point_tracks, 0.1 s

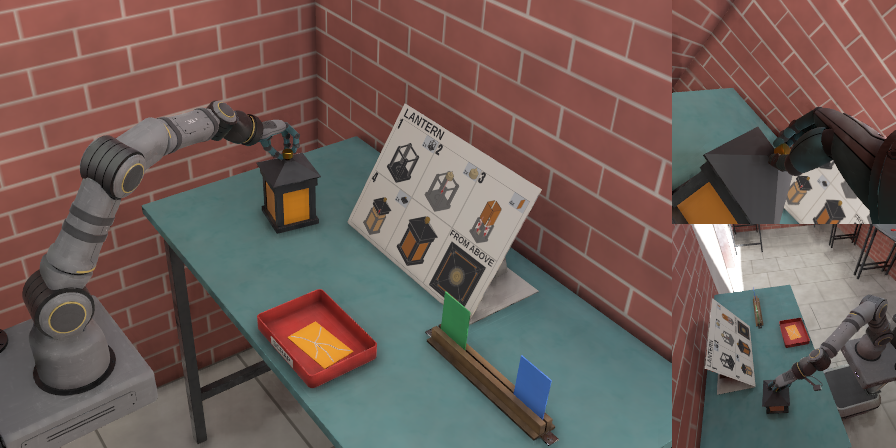R -115 -158 1853, 29 64 71, 73 -63 27, 14, tips 12 28 104, 18 50 105, 3 58 106. Base. Camera 1101, 0 -82 -57
0: (263.7, 111.2, 1.768)
1: (277.1, 156.0, 1.848)
2: (288.4, 146.7, 1.857)
3: (0.012, 0.028, 0.104)
4: (0.018, 0.050, 0.105)
5: (0.003, 0.058, 0.106)
base: (0.000, 0.000, 0.000)

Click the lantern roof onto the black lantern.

0: (263.4, 110.2, 1.765)
1: (279.3, 153.1, 1.848)
2: (286.1, 147.6, 1.853)
3: (0.013, 0.042, 0.099)
4: (0.017, 0.043, 0.103)
5: (0.004, 0.052, 0.104)
